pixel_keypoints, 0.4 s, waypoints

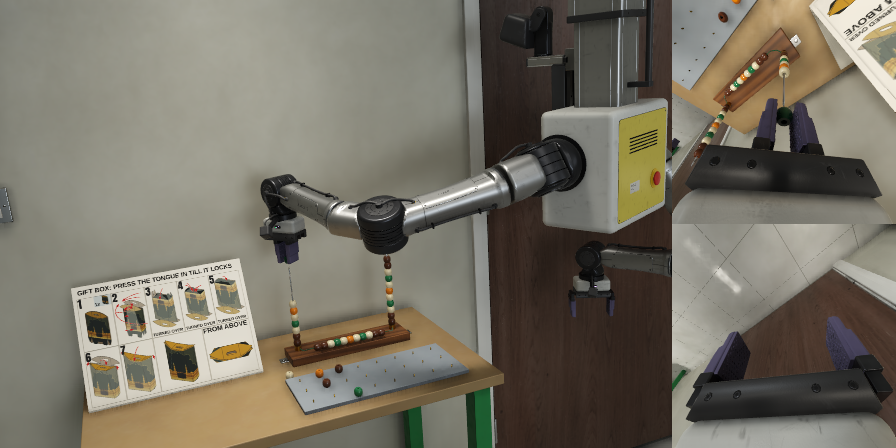R 760 258 1941, 9 97 24, -99 5 16, 94. L -122 84 1654, 10 97 24, -85 -5 52, 19. Base. Camera 1503, -9 -97 -24

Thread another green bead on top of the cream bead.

R752571500 L448493504447561502458563505 B500500499
